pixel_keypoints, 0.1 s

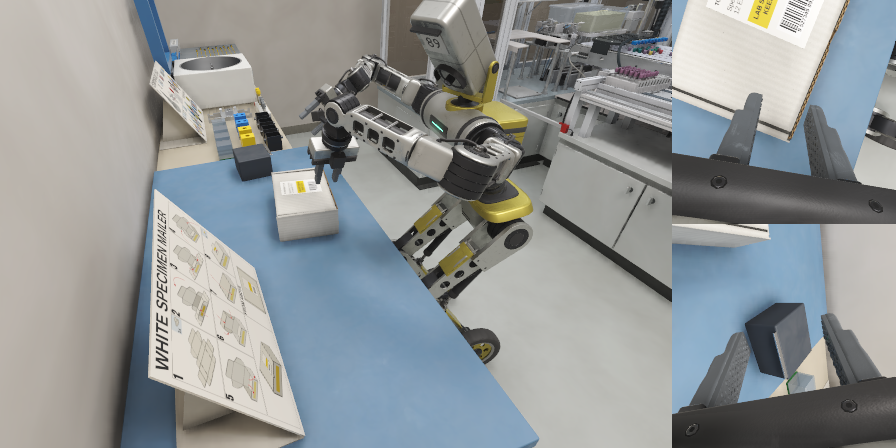R -85 -320 1175, -75 66 3, -50 -54 -67, 60. L -24 -119 947, -19 58 79, 93 -15 33, 36. Base. Camera 1399, -3 -81 -59

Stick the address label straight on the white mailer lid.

R501312500479362500466335500 L506385444509434456483441448 B500500500
